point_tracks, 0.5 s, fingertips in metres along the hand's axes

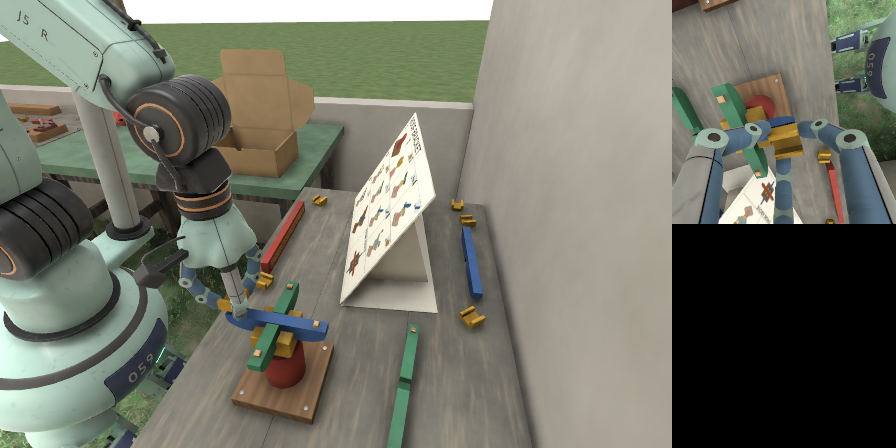R -144 106 472, 3 83 55, -51 -46 73, 34, tips 0 -25 146, 21 12 146, -22 12 145. Base. Camera 527, -3 -82 -57
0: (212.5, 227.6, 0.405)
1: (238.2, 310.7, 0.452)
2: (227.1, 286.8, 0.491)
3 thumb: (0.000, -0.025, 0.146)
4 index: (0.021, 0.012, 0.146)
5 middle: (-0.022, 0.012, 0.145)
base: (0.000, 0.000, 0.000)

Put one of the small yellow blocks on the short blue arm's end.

0: (214.8, 233.1, 0.410)
1: (238.1, 311.4, 0.462)
2: (230.0, 294.0, 0.490)
3 thumb: (0.000, -0.018, 0.143)
4 index: (0.013, 0.007, 0.143)
5 middle: (-0.014, 0.007, 0.142)
